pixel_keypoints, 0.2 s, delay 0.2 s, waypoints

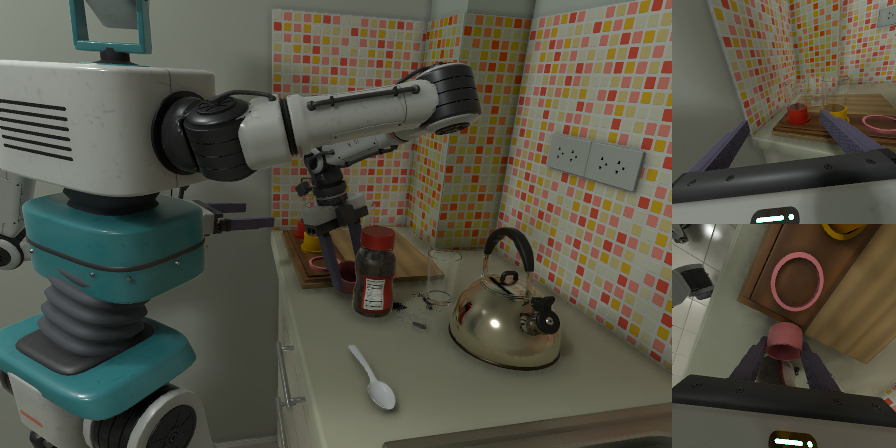R 31 110 932, 22 94 27, 79 -34 51, 59. L -205 -24 1113, 76 -5 65, 64 28 -72, 128. Base. Camera 437, 5 -95 -32

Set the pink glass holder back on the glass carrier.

R493467504499557503519533510 L374487500434496500404473500 B500500500
